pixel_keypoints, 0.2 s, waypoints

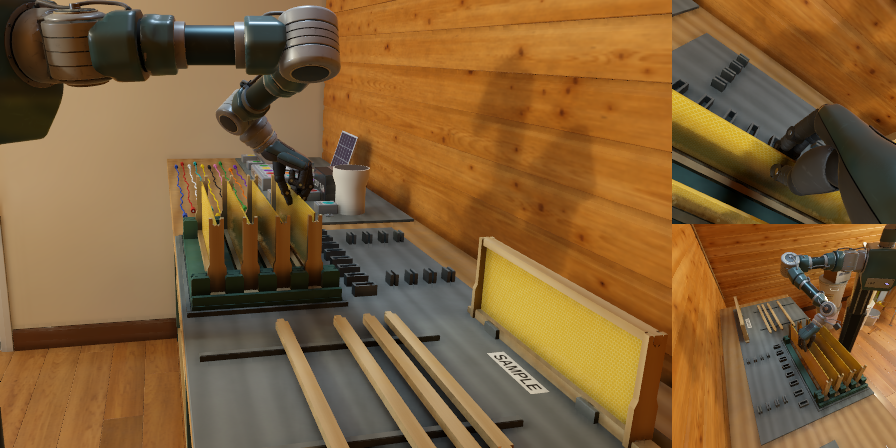R -92 -55 1379, 2 94 34, 97 -10 23, 0, tips 15 39 125, 24 53 126, 6 53 126, -11 43 56, -22 42 51. Base. Camera 1323, 3 -97 -25

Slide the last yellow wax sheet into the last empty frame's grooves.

R454389503450471502462469503t500510497i499495498m499495498r500500500l501500501 B500500500
